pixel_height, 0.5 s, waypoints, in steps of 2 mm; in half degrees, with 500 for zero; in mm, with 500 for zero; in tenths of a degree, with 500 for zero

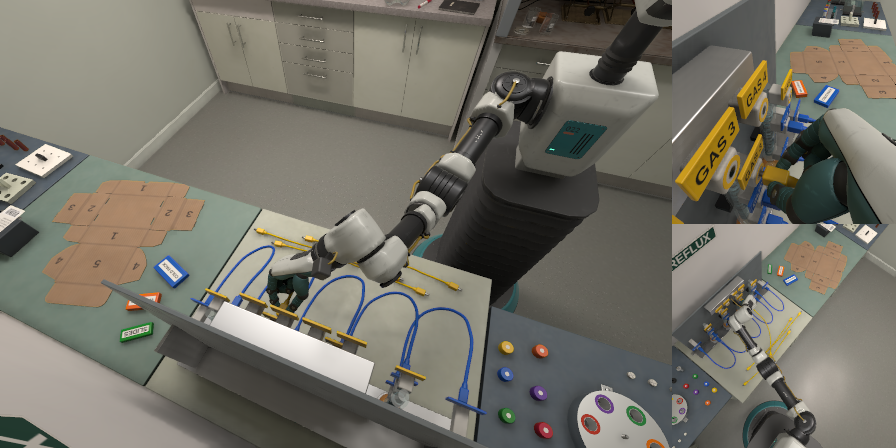R -126 584 208, -23 82 -52, -92 0 39, 2, tips 15 36 123, 15 61 125, 7 45 63, -10 43 56, -22 42 51. Base. Camera 1679, -3 82 57, 100 4 0

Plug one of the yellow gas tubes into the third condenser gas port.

R286300545492482502505t499497500i500504500m500500500r500500500l500500500 B500500500
